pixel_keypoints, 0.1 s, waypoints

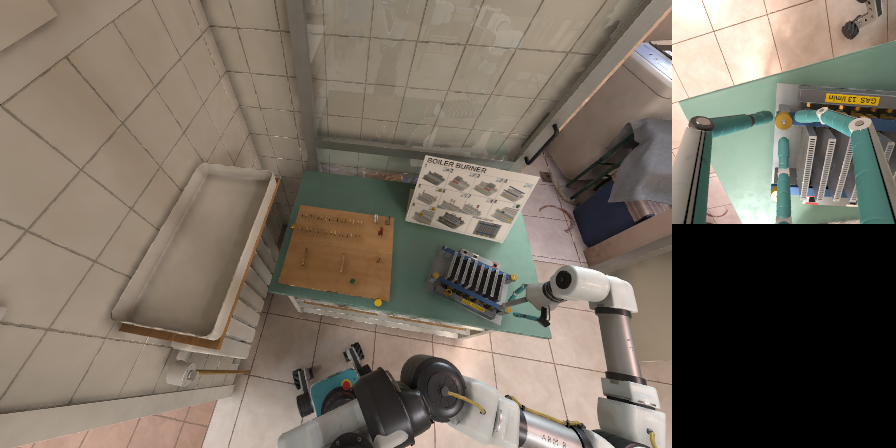R 607 294 882, 0 51 86, -58 -70 41, 33, tips 0 -23 199, 20 11 200, -21 12 200. Base. Camera 992, -1 -50 -86

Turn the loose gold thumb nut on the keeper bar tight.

R695611501679629508663619494t500500500i500500500m501500500 B500500500
